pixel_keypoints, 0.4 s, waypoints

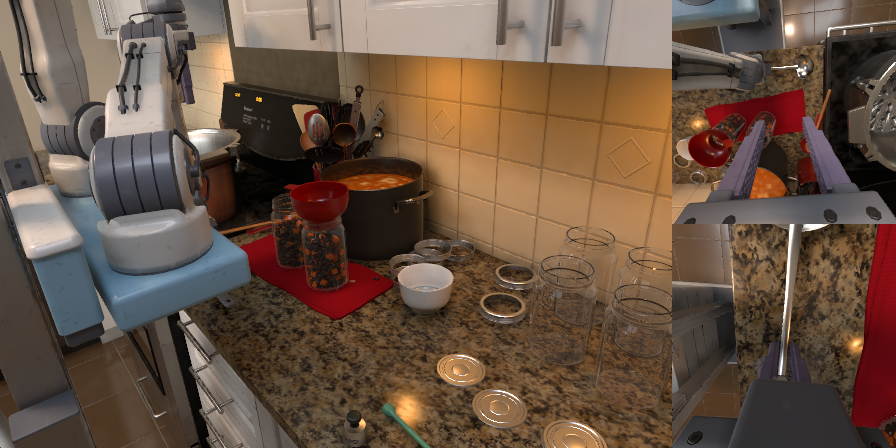R -302 121 1168, 8 91 41, 83 -29 48, 11. L -334 -279 1110, 9 93 36, -58 -24 78, 45. Camera 600, -8 -91 -41

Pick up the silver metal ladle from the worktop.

R382422454385497465394496455 L331237501342325475350314470
